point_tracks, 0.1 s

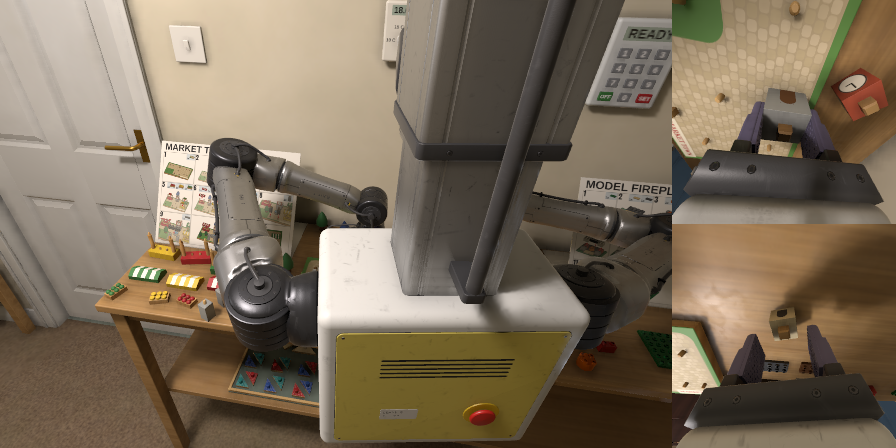R 385 94 958, -2 83 56, 99 -5 11, 54. L 82 102 953, -1 83 56, 17 -55 82, 45. Base. Camera 676, 1 -83 -56
0: (495.1, 220.8, 0.890)
1: (469.5, 260.0, 0.954)
2: (496.5, 258.2, 0.962)
10: (369.6, 224.2, 0.885)
11: (367.7, 254.5, 0.979)
12: (365.3, 270.6, 0.927)
base: (0.000, 0.000, 0.000)

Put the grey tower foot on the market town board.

0: (495.1, 220.8, 0.890)
1: (469.5, 260.0, 0.953)
2: (496.5, 258.2, 0.961)
10: (369.6, 224.9, 0.886)
11: (367.9, 253.7, 0.985)
12: (365.0, 272.8, 0.923)
